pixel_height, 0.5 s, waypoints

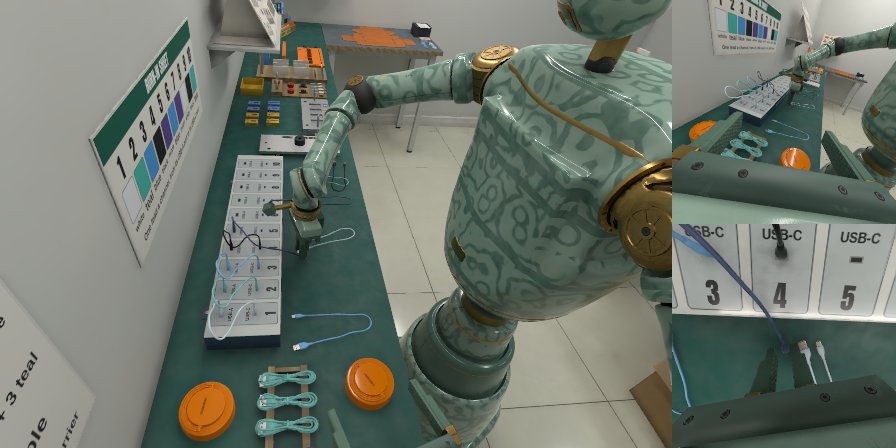R -31 680 658, -5 100 -2, -36 0 93, 19. L 96 490 199, -36 21 91, 93 1 37, 110. Base. Camera 717, 6 66 75, 100 -9 0

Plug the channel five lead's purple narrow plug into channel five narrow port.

R300253021499500500500 L376405227 B500500500
